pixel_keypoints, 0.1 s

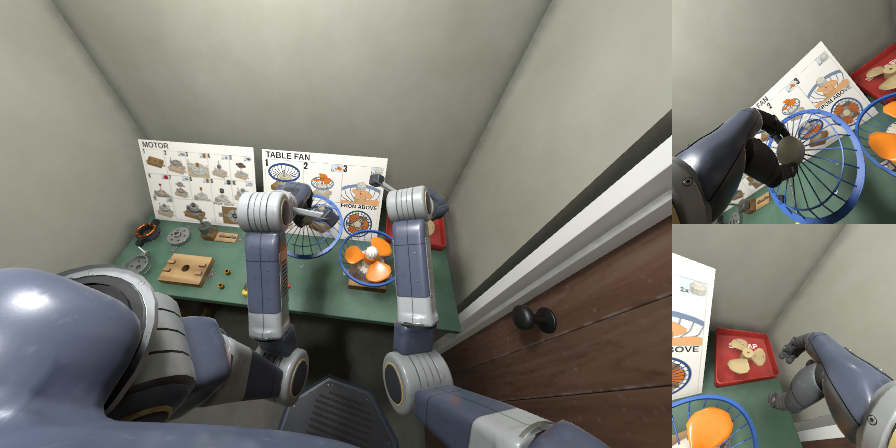R 223 -20 661, 9 46 88, 72 -64 26, 55, tips 15 12 124, 24 82 126, 7 82 125, -10 40 66, -21 39 59. L -84 -25 620, -1 44 90, -16 88 -44, 37, tips 15 -20 124, 23 -74 125, 6 -72 126, -10 -43 56, -22 -42 51. Base. Camera 741, 0 -63 -78

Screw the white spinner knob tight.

R603448501583496508597466506t499499500i500500500m500500500r500500500l500500500 L484444502484499498489479491t503457482i498523493m500520492r500500500l501500500
